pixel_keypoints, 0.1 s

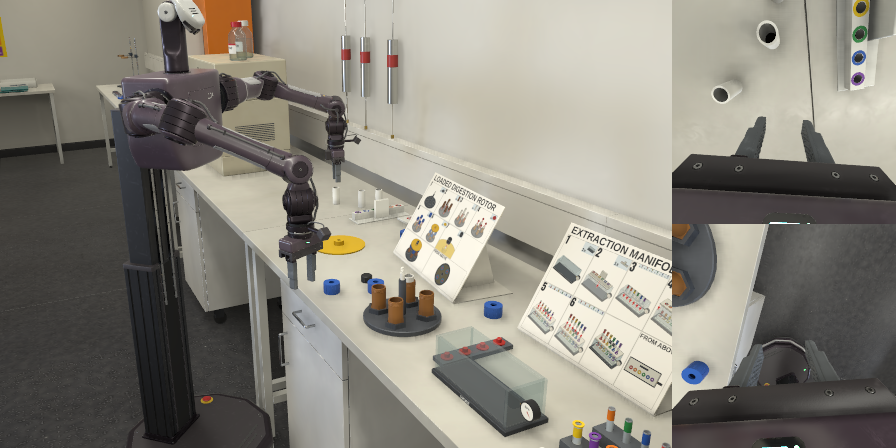R -84 141 1667, 2 95 32, -66 25 -71, 53. L 3 -184 2635, 2 95 32, 19 31 -93, 44. Base. Camera 810, -2 -95 -32

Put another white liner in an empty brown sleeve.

R464516499476576499456590499 L499385499501432499498427499 B485520489
